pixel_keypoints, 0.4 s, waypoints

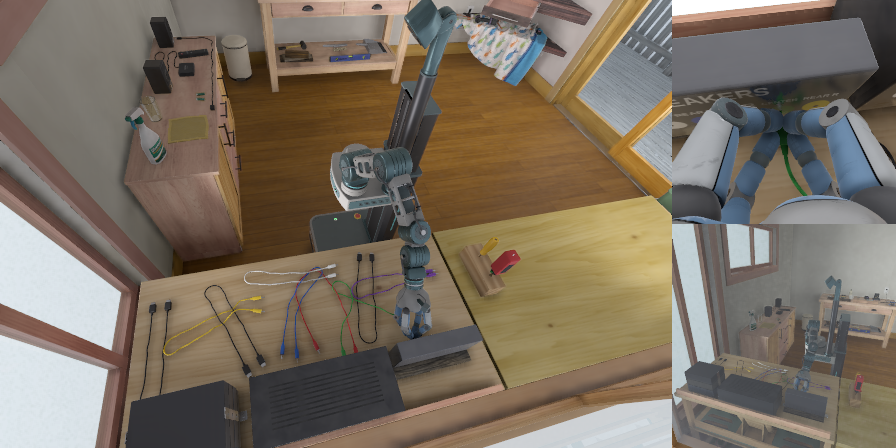R 246 353 989, 1 98 19, -78 -11 62, 12, tips 0 -14 155, 11 0 154, 0 17 157, -19 0 157. Base. Camera 1083, 7 -57 -82

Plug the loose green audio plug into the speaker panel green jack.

R577613495578667499573663491t500505497i491500494m500484491r516500491 B500500500
